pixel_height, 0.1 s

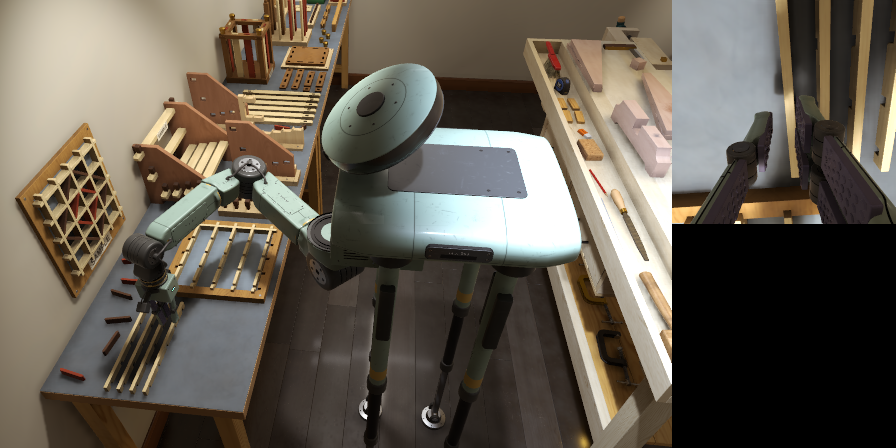R -450 1064 804, 0 100 1, -98 0 20, 18. Base. Camera 1133, -1 68 74, 100 1 0

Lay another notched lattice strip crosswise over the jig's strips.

R164323060499490500500 B500500500
